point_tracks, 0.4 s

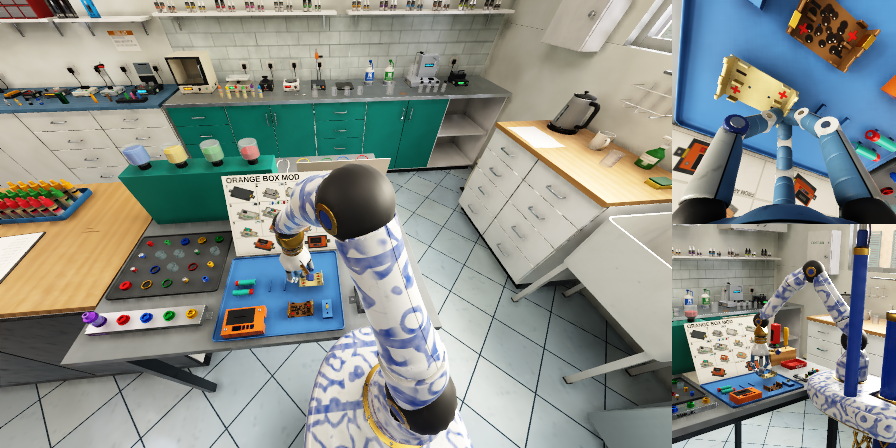R -124 171 750, 0 68 74, -100 7 -7, 0, tips 0 -9 146, 5 4 146, -6 5 145. Base. Camera 717, 0 -68 -73
0: (293.3, 253.4, 0.662)
1: (301.0, 273.8, 0.751)
2: (295.0, 274.3, 0.749)
3: (0.000, -0.009, 0.146)
4: (0.005, 0.004, 0.146)
5: (-0.006, 0.005, 0.145)
base: (0.000, 0.000, 0.000)

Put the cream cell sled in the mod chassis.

0: (317.0, 250.5, 0.630)
1: (323.3, 272.2, 0.719)
2: (314.9, 272.9, 0.717)
3: (0.000, 0.007, 0.137)
4: (-0.012, -0.007, 0.133)
5: (0.012, -0.007, 0.132)
